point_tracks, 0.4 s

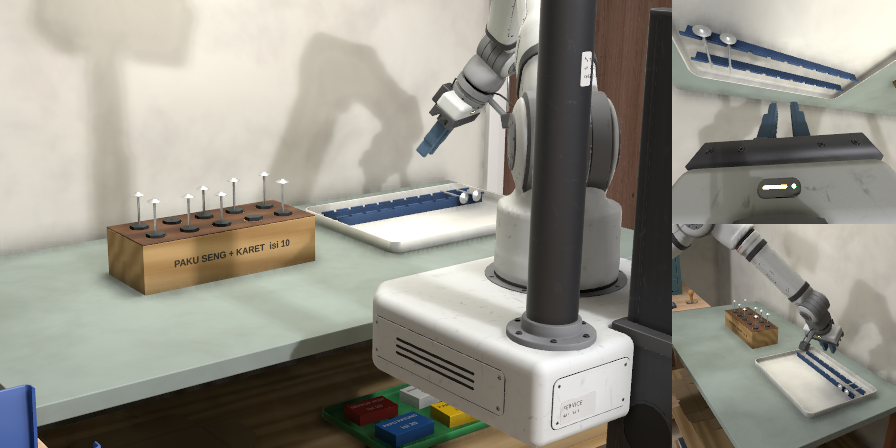R 163 -135 1982, -52 69 50, -50 22 -83, 18. Base. Camera 506, 0 -97 -26
0: (466.4, 95.9, 1.921)
1: (431.6, 144.7, 1.997)
2: (422.2, 148.3, 1.966)
base: (0.000, 0.000, 0.000)

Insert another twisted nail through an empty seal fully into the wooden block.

0: (479.8, 107.2, 1.942)
1: (450.4, 149.4, 2.034)
2: (436.5, 152.3, 2.009)
